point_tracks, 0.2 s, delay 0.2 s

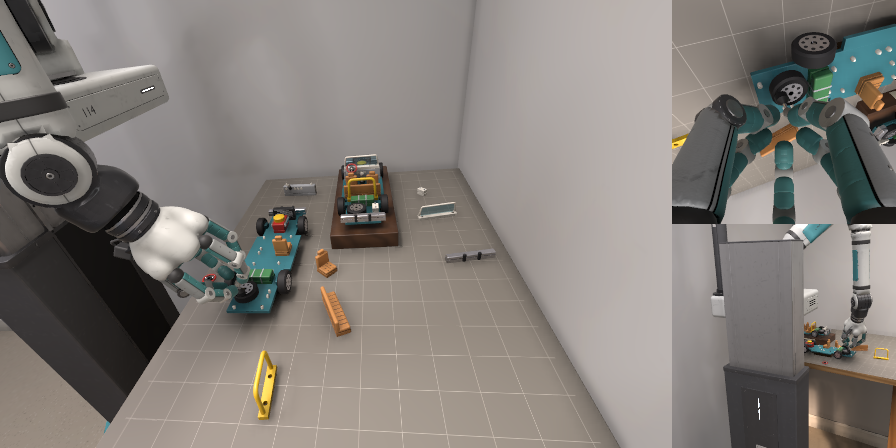R -164 85 485, 51 57 65, 76 -65 -3, 24, tips 0 -20 146, 18 -6 146, 11 16 146, -12 17 146, -18 -6 146. Base. Camera 406, -11 -83 -55
0: (162.8, 235.5, 0.407)
1: (218.9, 286.5, 0.485)
2: (240.1, 268.4, 0.484)
3: (0.000, -0.020, 0.146)
4: (0.018, -0.006, 0.146)
5: (0.011, 0.016, 0.146)
6: (-0.012, 0.017, 0.146)
7: (-0.018, -0.006, 0.146)
base: (0.000, 0.000, 0.000)

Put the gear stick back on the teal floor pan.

0: (177.4, 215.8, 0.425)
1: (219.3, 277.7, 0.493)
2: (241.6, 270.2, 0.480)
3: (0.000, -0.019, 0.146)
4: (0.018, -0.005, 0.146)
6: (-0.012, 0.016, 0.146)
7: (-0.019, -0.007, 0.146)
